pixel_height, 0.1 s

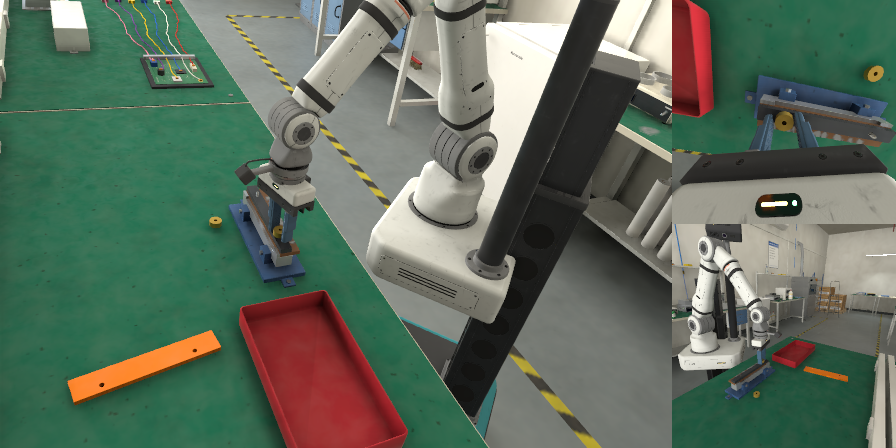R -13 610 797, -1 100 0, -66 0 75, 31. Base. Camera 689, 9 59 81, 99 -15 0

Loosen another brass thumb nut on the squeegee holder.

R280229079500500500469 B500500500
